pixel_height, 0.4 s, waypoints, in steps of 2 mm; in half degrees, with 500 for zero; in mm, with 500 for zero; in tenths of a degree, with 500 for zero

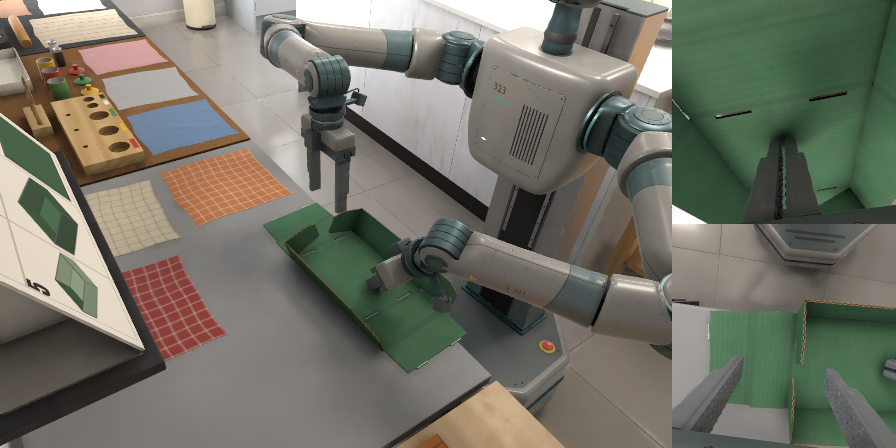R 10 654 890, 3 100 -5, 55 -6 -83, 89. L 110 749 730, -34 81 47, -82 -1 -57, 4. Base. Camera 1549, 3 64 77, 100 -4 0

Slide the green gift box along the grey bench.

R324196447494482499497 L375274413499499498512 B500500500
